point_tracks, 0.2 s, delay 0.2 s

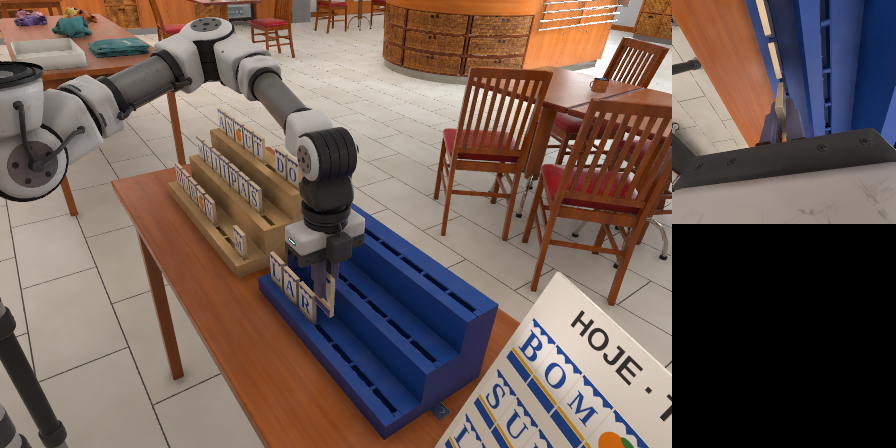R -18 99 721, -3 85 53, 82 -28 50, 7. Base. Camera 592, 2 -85 -52
0: (324.9, 220.9, 0.658)
1: (316.3, 289.1, 0.714)
2: (330.8, 283.0, 0.728)
base: (0.000, 0.000, 0.000)

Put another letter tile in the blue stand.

0: (324.0, 234.6, 0.669)
1: (318.1, 299.7, 0.728)
2: (328.7, 295.1, 0.737)
